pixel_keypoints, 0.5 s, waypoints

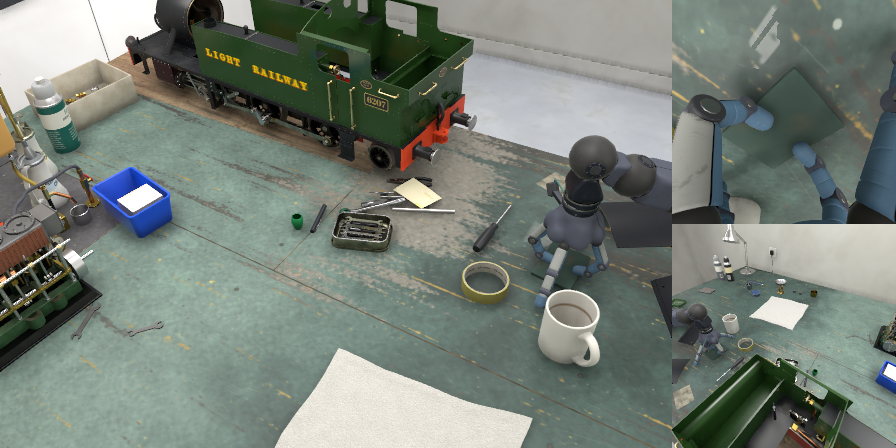R 423 81 1137, 6 74 67, 81 35 -47, 34, tips 0 -25 132, 115 0 129, 0 25 133, -114 0 129. Base. Camera 849, -6 -74 -67

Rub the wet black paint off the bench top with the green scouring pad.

R719459476688523482728546473t500489505i500500500m500511505r500500500
